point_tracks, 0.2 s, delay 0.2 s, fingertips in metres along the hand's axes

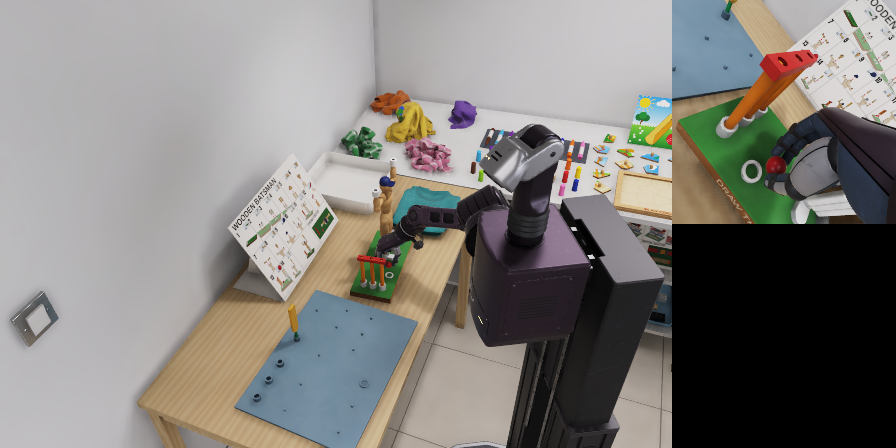R 163 121 1827, 7 77 63, -99 1 11, 16, tips 13 24 105, 20 53 105, 6 52 105, -9 35 50, -18 34 45. Base. Camera 1335, -8 -77 -63
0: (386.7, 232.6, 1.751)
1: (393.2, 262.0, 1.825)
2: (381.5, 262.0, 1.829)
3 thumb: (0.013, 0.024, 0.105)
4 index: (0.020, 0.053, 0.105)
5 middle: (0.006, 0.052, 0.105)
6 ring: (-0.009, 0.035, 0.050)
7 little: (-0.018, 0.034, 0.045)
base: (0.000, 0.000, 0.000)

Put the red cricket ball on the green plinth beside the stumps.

0: (387.4, 239.9, 1.757)
1: (391.5, 268.8, 1.832)
2: (384.4, 268.8, 1.834)
3 thumb: (0.013, 0.031, 0.103)
4 index: (0.019, 0.049, 0.104)
5 middle: (0.005, 0.048, 0.104)
